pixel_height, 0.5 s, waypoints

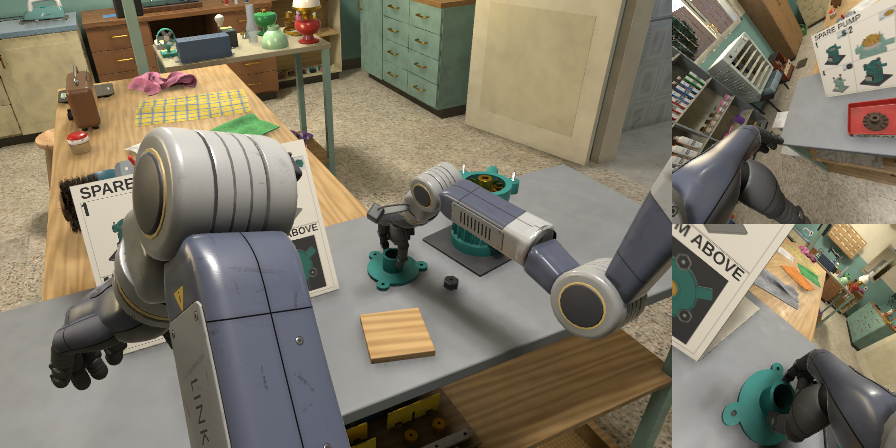R 89 629 876, 0 100 0, -41 0 91, 22, tips 16 21 124, 16 72 125, 6 44 71, -10 40 63, -21 40 56. L -163 338 306, 0 100 0, 89 0 -45, 96, tips 15 12 123, 21 -106 124, 4 -106 125, -13 -107 122, -28 -104 102. Base. Camera 667, -2 53 85, 100 4 0

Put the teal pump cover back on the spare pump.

R399231089500500500485t501526493i503476493m500500496r500500496l500501496 L157378329500500500500 B500500500
